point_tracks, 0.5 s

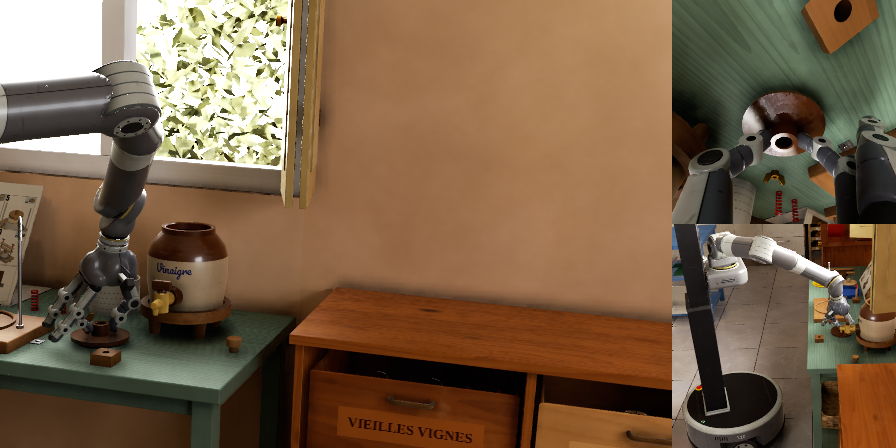R -486 204 1945, -22 91 36, -82 3 -58, 29, tips 0 -27 175, 30 105 172, 0 25 177, -30 99 175. Camera 1320, 6 -98 -17
0: (107.9, 270.2, 1.902)
1: (111.3, 320.7, 1.959)
2: (88.5, 322.8, 1.931)
3: (0.000, -0.027, 0.175)
4: (0.030, 0.105, 0.172)
5: (0.000, 0.025, 0.177)
6: (-0.030, 0.099, 0.175)

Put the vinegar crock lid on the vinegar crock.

0: (108.5, 242.3, 1.890)
1: (108.8, 294.1, 1.943)
2: (92.6, 295.3, 1.924)
3: (0.000, -0.007, 0.168)
4: (0.030, 0.108, 0.170)
5: (0.000, -0.006, 0.165)
6: (-0.030, 0.097, 0.176)
